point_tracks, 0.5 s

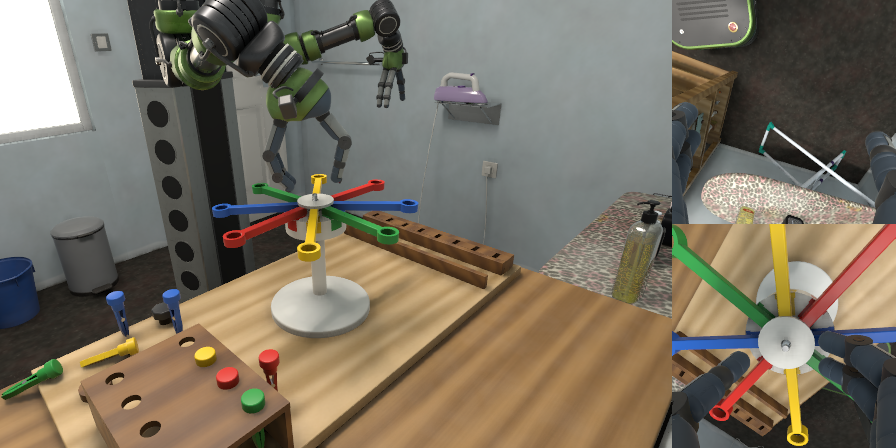R -36 -72 646, 15 91 39, -99 13 7, 54, tips 0 -36 146, 12 35 146, -12 35 147. L 175 -382 1313, 3 91 40, 51 -36 78, 126, tips 0 75 145, 12 -74 147, -12 -74 147. Base. Camera 449, -3 -91 -41
0: (296.6, 93.1, 0.600)
1: (335.4, 171.6, 0.643)
2: (287.0, 178.4, 0.649)
3: (0.000, -0.036, 0.146)
4: (0.012, 0.035, 0.146)
5: (-0.012, 0.035, 0.147)
10: (393.0, 56.2, 1.265)
11: (401.4, 95.2, 1.370)
12: (382.1, 101.6, 1.256)
13: (0.000, 0.075, 0.145)
14: (0.012, -0.074, 0.147)
15: (-0.012, -0.074, 0.147)
base: (0.000, 0.000, 0.000)

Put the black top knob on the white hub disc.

0: (213.6, 106.2, 0.556)
1: (250.4, 194.4, 0.591)
2: (206.1, 196.5, 0.599)
3: (0.000, -0.030, 0.145)
4: (0.012, 0.031, 0.146)
5: (-0.012, 0.030, 0.146)
10: (393.0, 56.2, 1.265)
11: (401.4, 95.1, 1.370)
12: (382.1, 101.6, 1.256)
